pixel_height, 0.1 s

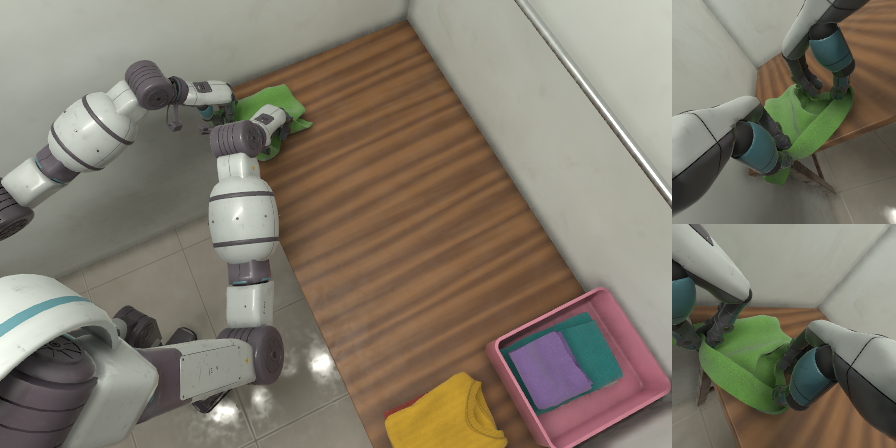R -168 1109 620, 3 100 6, 49 -6 87, 33, tips 22 29 153, 30 82 155, 6 82 155. L -302 1118 688, 3 100 2, -84 3 -54, 0, tips 22 -46 154, 32 -65 156, 6 -63 154. Base. Camera 1148, 0 94 33, 100 0 0

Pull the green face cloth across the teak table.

R273138050500494501501t500502500i500503500m500503500 L224118029t504466485i496524489m500510494 B500500500
